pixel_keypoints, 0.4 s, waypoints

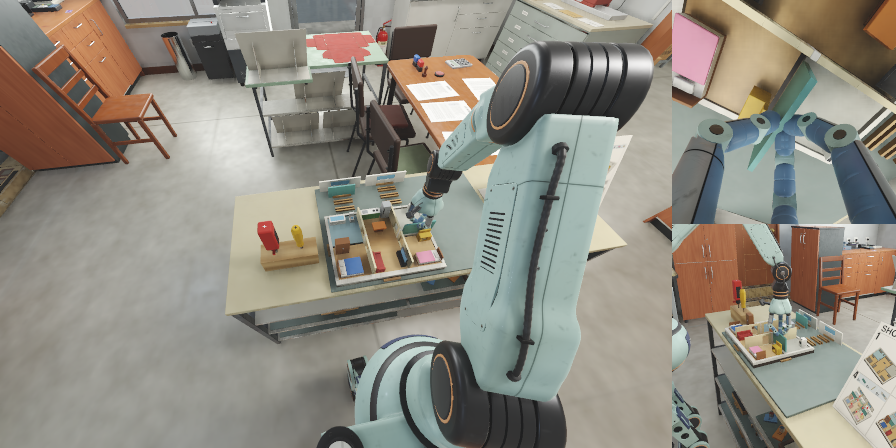R 286 -7 808, 1 58 82, -18 -80 57, 1, tips 0 -12 146, 4 4 145, -6 4 144. Base. Camera 774, 0 -56 -83

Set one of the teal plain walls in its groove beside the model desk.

R589465504581505498577493508t500519488i477485480m521487483
